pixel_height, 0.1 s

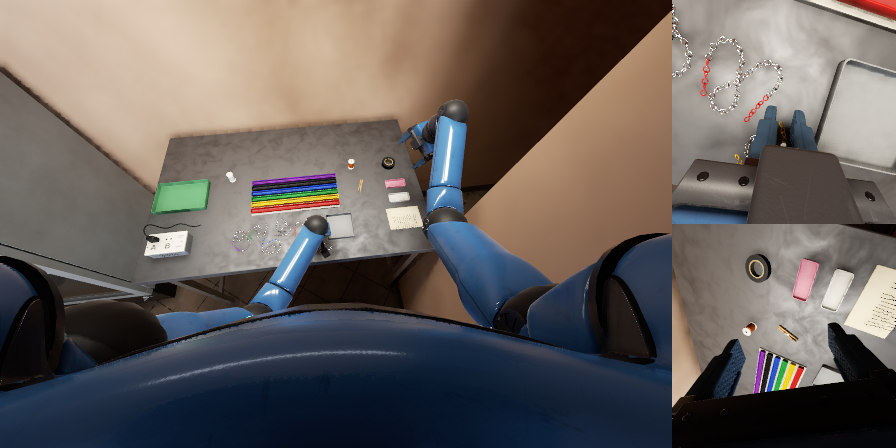R 268 647 613, -22 93 28, 48 35 -81, 94. L -76 871 393, -7 94 32, 98 0 20, 19. Camera 887, 0 89 45, 100 0 0

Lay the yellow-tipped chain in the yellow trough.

R409152240 L316233016500500500488
